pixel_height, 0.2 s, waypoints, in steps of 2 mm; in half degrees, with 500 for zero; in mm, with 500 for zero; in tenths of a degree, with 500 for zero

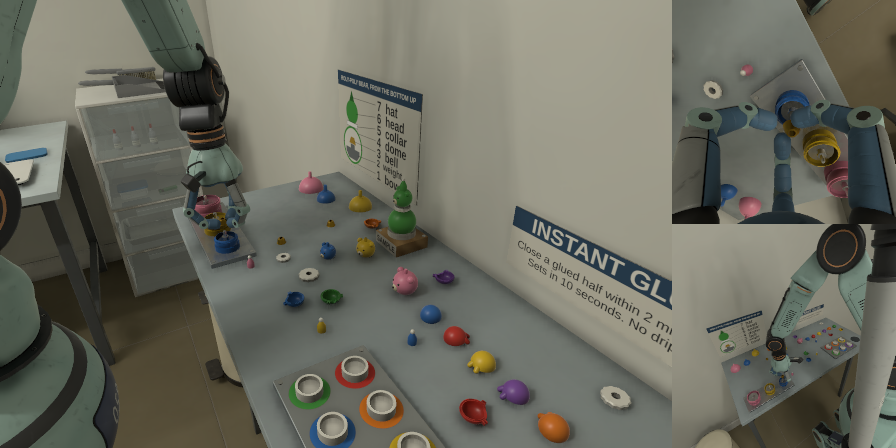R -214 379 711, 6 100 -6, -78 8 61, 18, tips 0 -16 131, 16 7 132, -16 7 131. Base. Camera 1239, -2 47 88, 100 4 0

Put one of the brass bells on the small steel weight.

R226225429500500500485t500500500i496500499m504499498 B500500500
